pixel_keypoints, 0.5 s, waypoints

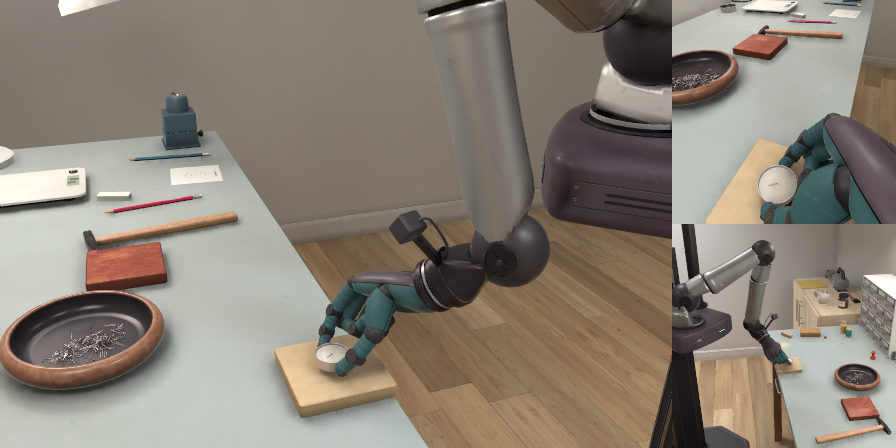R -2 146 762, -56 82 8, -42 -37 83, 22, tips 15 20 124, 15 70 125, 7 44 69, -10 41 61, -21 40 55. Camera 481, 0 -91 -41

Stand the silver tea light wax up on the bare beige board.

R557564504508706502491674507t500499500i500501500m500500500r500500500l500500500
